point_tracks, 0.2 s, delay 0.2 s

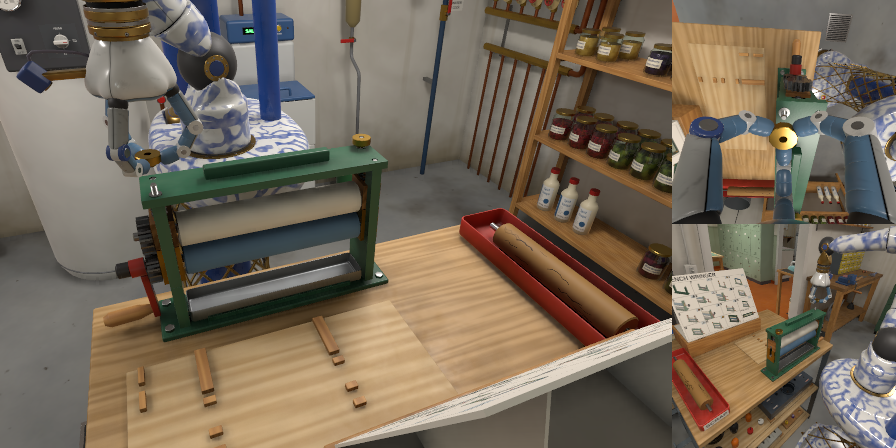R -225 -71 546, -2 84 55, 8 -54 84, 23, tips 0 -21 131, 17 9 131, -16 9 132. Base. Camera 519, 2 -84 -54
0: (127.5, 63.1, 0.480)
1: (142.4, 172.7, 0.528)
2: (157.4, 157.3, 0.564)
3: (0.000, -0.021, 0.131)
4: (0.017, 0.009, 0.131)
5: (-0.016, 0.009, 0.132)
base: (0.000, 0.000, 0.000)

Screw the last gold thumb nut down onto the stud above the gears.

0: (129.6, 66.6, 0.482)
1: (146.5, 172.6, 0.536)
2: (156.3, 162.4, 0.560)
3: (0.000, -0.011, 0.125)
4: (0.001, 0.001, 0.121)
5: (-0.001, 0.000, 0.121)
